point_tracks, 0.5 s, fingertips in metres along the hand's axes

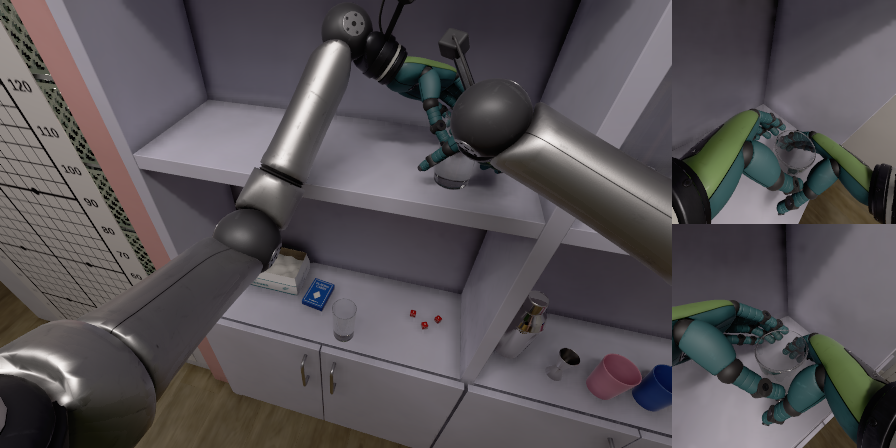R 193 -109 555, -25 19 95, 91 -27 30, 93, tips 13 -11 123, 21 96 126, 4 97 126, -12 96 122, -28 103 103. L 195 -149 528, 48 88 0, -77 42 -49, 81, tips 14 0 125, 21 -96 126, 4 -95 126, -13 -96 122, -27 -97 106. Camera 858, 0 -74 -67
0: (508.7, 120.4, 0.441)
1: (425.1, 163.3, 0.538)
2: (481.7, 148.3, 0.572)
3 thumb: (0.013, -0.011, 0.123)
4 index: (0.021, 0.096, 0.126)
5 middle: (0.004, 0.097, 0.126)
6 ring: (-0.012, 0.096, 0.122)
7 little: (-0.028, 0.103, 0.103)
10: (424.7, 57.4, 0.528)
11: (441.8, 135.8, 0.504)
12: (480.4, 117.2, 0.553)
13 thumb: (0.014, 0.000, 0.125)
14 index: (0.021, -0.096, 0.126)
15 middle: (0.004, -0.095, 0.126)
16 ring: (-0.013, -0.096, 0.122)
17 little: (-0.027, -0.097, 0.106)

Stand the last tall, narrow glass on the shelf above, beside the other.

0: (537.3, 115.1, 0.387)
1: (444.6, 159.7, 0.492)
2: (506.6, 149.2, 0.514)
3 thumb: (0.016, -0.003, 0.124)
4 index: (0.021, 0.095, 0.125)
5 middle: (0.004, 0.096, 0.126)
7 little: (-0.028, 0.096, 0.106)
10: (393.2, 30.6, 0.536)
11: (412.4, 106.4, 0.512)
12: (450.5, 89.0, 0.566)
13 thumb: (0.015, 0.003, 0.125)
16 ring: (-0.013, -0.097, 0.122)
